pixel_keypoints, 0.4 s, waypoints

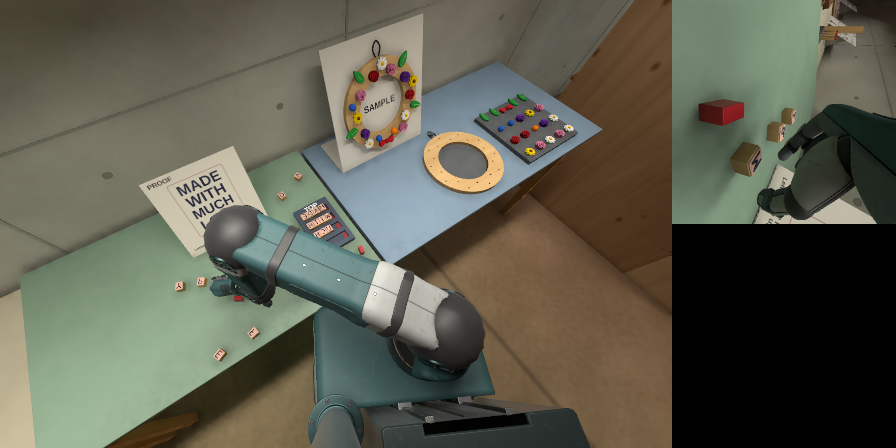R -360 170 924, -29 -27 92, -92 34 -19, 24, tips 15 20 124, 16 74 126, 6 43 74. Base. Camera 945, 0 -49 -87

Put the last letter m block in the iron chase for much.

R389607510396576507386582509t500500500m500500500 B500500500
